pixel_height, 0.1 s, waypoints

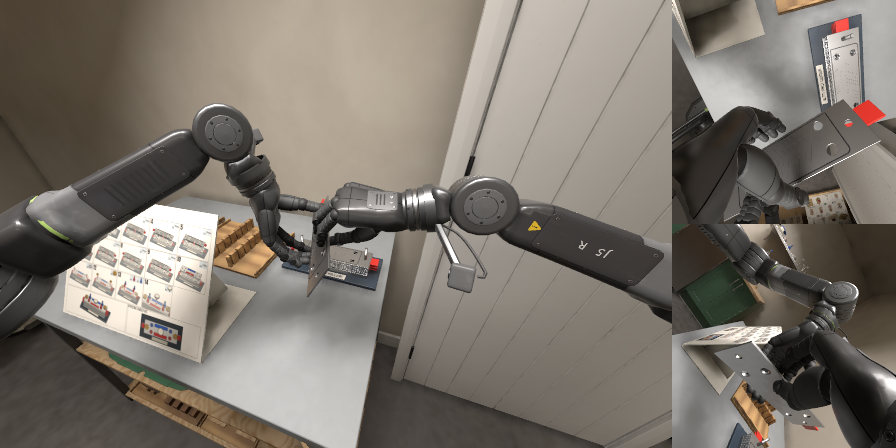R -16 219 309, -54 75 39, -83 -56 -8, 0, tips 15 41 123, 24 53 125, 7 53 125, -10 43 56, -22 42 51. L -37 240 356, 86 49 12, 50 -87 0, 84, tips 15 3 124, 21 -96 126, 4 -96 126, -12 -97 122, -28 -98 106. Base. Head 1 18. Camera 478, 0 52 85, 100 0 0

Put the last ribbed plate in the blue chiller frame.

R326237259500501499501t506542474i495481490m497478486r500500500l500500500 L316232238500500500498t500498500i500502500m500502500r500503500l500500500 B500500500
